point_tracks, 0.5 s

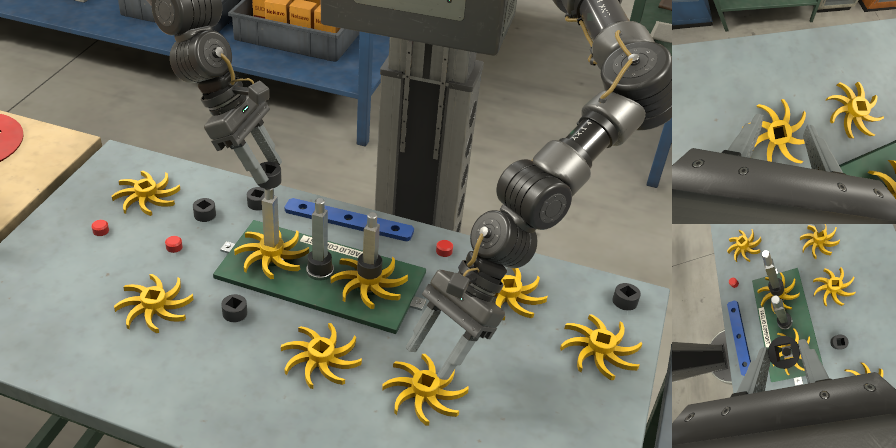R -114 -93 1445, 45 79 42, -39 60 -70, 40. L 140 199 1314, -49 85 22, -63 -51 59, 57. Base. Camera 1932, 1 -76 -65
0: (228.7, 104.4, 1.395)
1: (273.7, 156.3, 1.466)
2: (257.2, 176.7, 1.424)
10: (471.0, 289.4, 1.288)
11: (411.5, 341.0, 1.337)
12: (447.5, 372.3, 1.291)
base: (0.000, 0.000, 0.000)

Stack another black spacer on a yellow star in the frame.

0: (230.2, 129.1, 1.425)
1: (273.0, 180.3, 1.493)
2: (259.3, 197.6, 1.457)
10: (467.9, 309.9, 1.315)
11: (409.7, 359.6, 1.364)
12: (444.9, 390.9, 1.319)
